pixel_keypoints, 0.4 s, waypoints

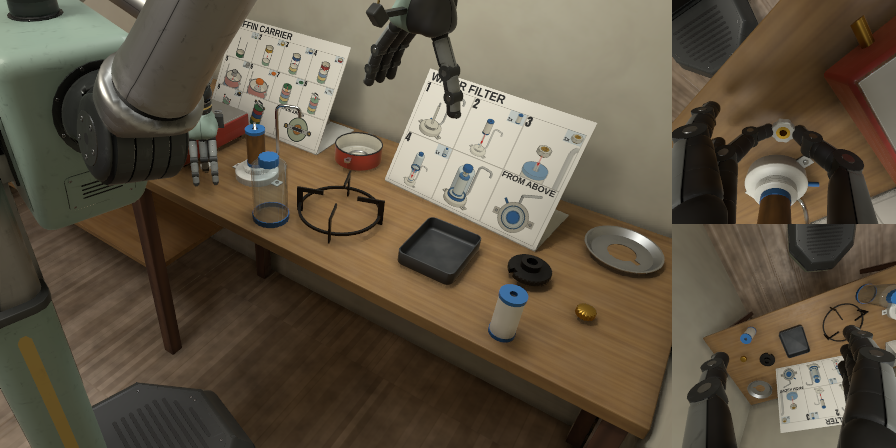R 116 -198 802, -4 80 60, -64 -48 60, 126, tips 0 -75 145, 23 74 147, 0 74 147, -23 74 147. L -330 -154 1393, -4 79 61, -18 -60 78, 18, tips 0 18 144, 23 -78 145, 0 -18 146, -23 -78 145. Base. Camera 1550, 4 -80 -60

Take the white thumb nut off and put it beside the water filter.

R589170500 L366360513371418508371426516t500468483i500500500m500546468r500500500 B500500500
